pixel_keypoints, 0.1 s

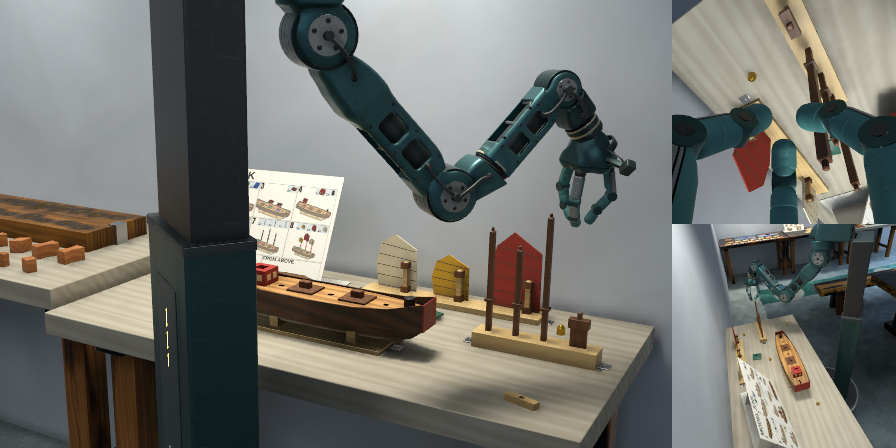R 441 -15 1590, -4 93 37, -100 -4 -1, 21, tips 0 -18 152, 16 9 152, -16 9 153. Base. Camera 1377, 0 -97 -24

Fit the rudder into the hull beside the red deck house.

R757437501755532498736530498t500500500i500500500m501500500 B500500500
